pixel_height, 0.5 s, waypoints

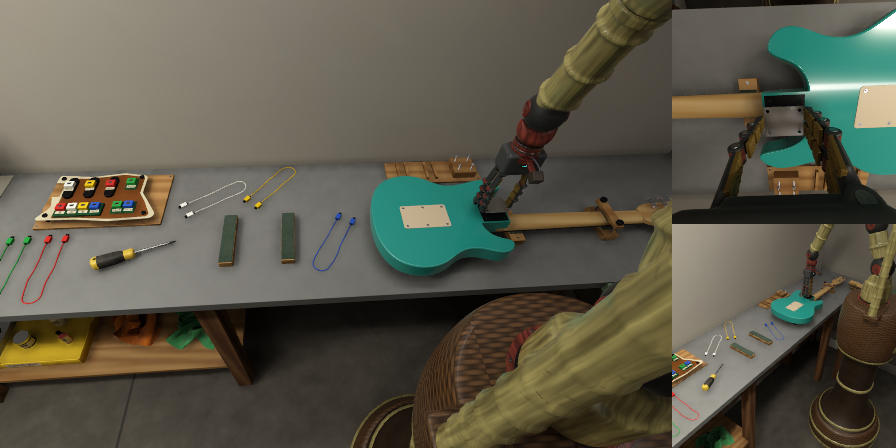R 445 721 657, 0 100 0, -100 0 -9, 63. Base. Camera 832, 2 78 62, 100 -3 0

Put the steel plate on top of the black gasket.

R497205107500500500495 B500500500
